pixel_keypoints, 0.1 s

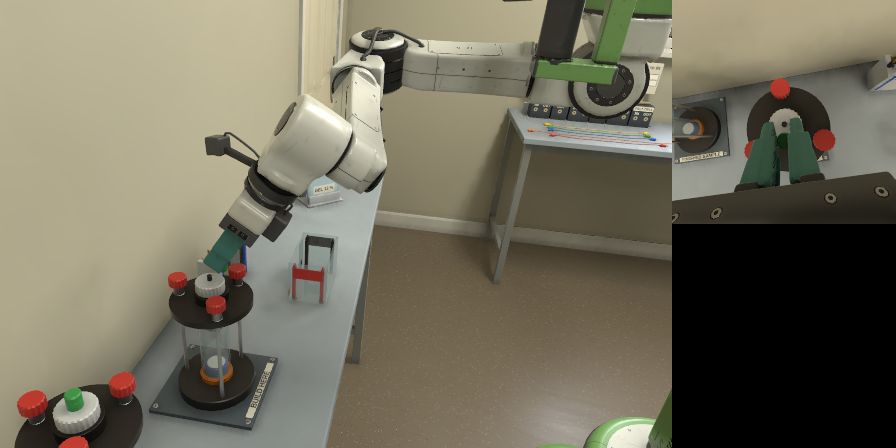R -162 45 701, -58 68 45, 16 -45 88, 15. Base. Camera 619, 5 -88 -46

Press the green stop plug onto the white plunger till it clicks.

R428457500381552510386541491 B500500500
